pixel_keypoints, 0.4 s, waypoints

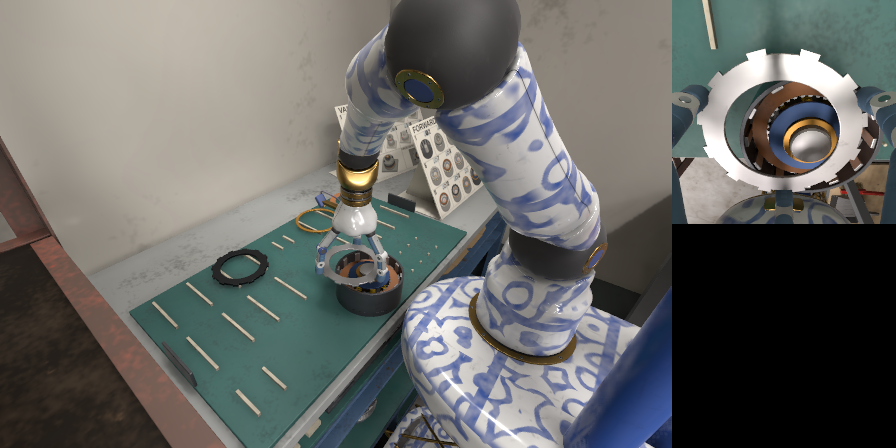R 36 79 715, -1 84 55, 94 -18 29, 127, tips 0 -73 147, 61 36 147, -60 35 147. Base. Camera 562, -1 -84 -54

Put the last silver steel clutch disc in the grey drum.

R536485511504566515559545507t500510502i489491502m510494502 B500500500
